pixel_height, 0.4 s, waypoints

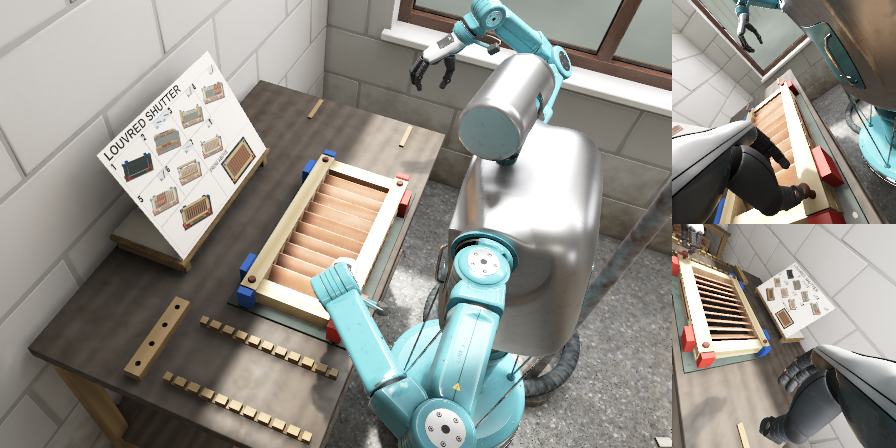R 304 805 1182, -1 100 0, -99 0 -14, 48, tips 15 15 124, 21 78 125, 4 78 125. L 78 934 601, 1 100 3, -11 3 -99, 16, tips 15 -25 124, 15 -68 125, 7 -43 69. Base. Camera 1040, 5 76 65, 100 -7 0

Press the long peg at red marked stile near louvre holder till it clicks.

R430084234t500499500i500500500m500500500 L342297085498500500499t500499500i500500500m500500502 B500500500
